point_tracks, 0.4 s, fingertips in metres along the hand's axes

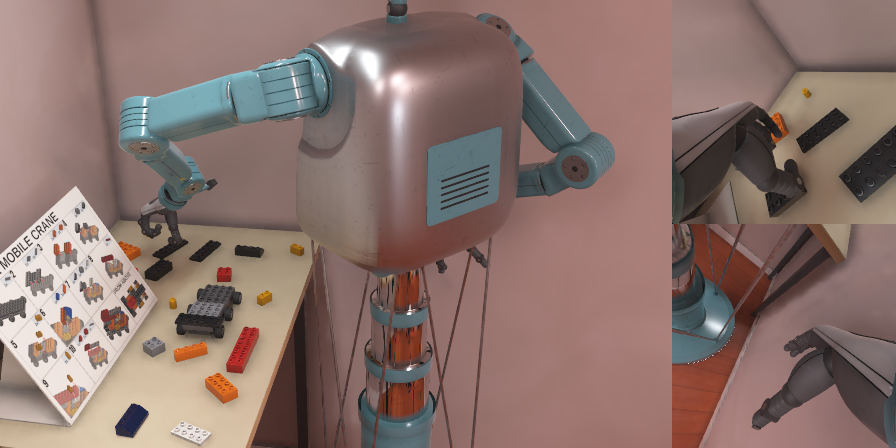R 300 98 2009, 42 83 37, -78 11 62, 96, tips 15 -12 123, 21 106 124, 4 106 125. L -409 42 1994, 1 89 45, 88 21 -43, 26, tips 16 -18 107, 16 -75 108, 6 -43 74. Base. Camera 982, -1 -89 -45
0: (443.1, 222.2, 1.964)
1: (483.7, 262.3, 1.973)
2: (441.0, 266.5, 2.045)
3 thumb: (0.015, -0.012, 0.123)
4 index: (0.021, 0.106, 0.124)
5 middle: (0.004, 0.106, 0.125)
10: (155.3, 194.7, 1.940)
11: (168.2, 243.3, 1.984)
12: (152.8, 239.0, 2.004)
13 thumb: (0.016, -0.018, 0.107)
14 index: (0.016, -0.075, 0.108)
15 middle: (0.006, -0.043, 0.074)
base: (0.000, 0.000, 0.000)

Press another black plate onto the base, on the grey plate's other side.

0: (443.1, 222.2, 1.965)
1: (483.7, 262.3, 1.973)
2: (441.0, 266.5, 2.045)
10: (153.9, 197.4, 1.952)
11: (166.5, 245.9, 1.995)
12: (151.7, 241.1, 2.017)
